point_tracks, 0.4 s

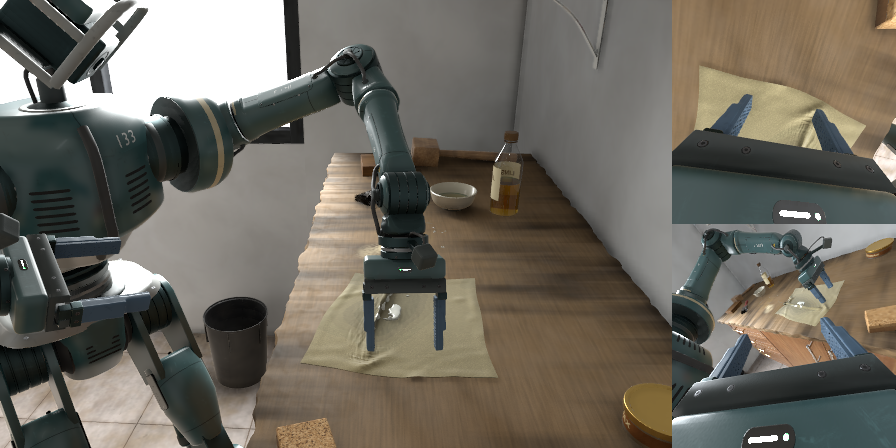R -250 57 668, 77 -5 63, 55 56 -63, 97. L 97 166 809, 2 100 9, -100 2 3, 85. Camera 1417, -2 -92 -40
0: (5.7, 283.5, 0.592)
1: (107.4, 242.8, 0.705)
2: (138.6, 303.8, 0.632)
10: (402.5, 256.2, 0.799)
11: (366.6, 340.5, 0.810)
12: (440.5, 339.4, 0.807)

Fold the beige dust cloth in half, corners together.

0: (85.4, 257.2, 0.638)
1: (178.3, 250.9, 0.746)
2: (191.4, 309.1, 0.670)
10: (411.1, 252.0, 0.794)
11: (385.7, 341.8, 0.793)
12: (452.0, 330.2, 0.814)
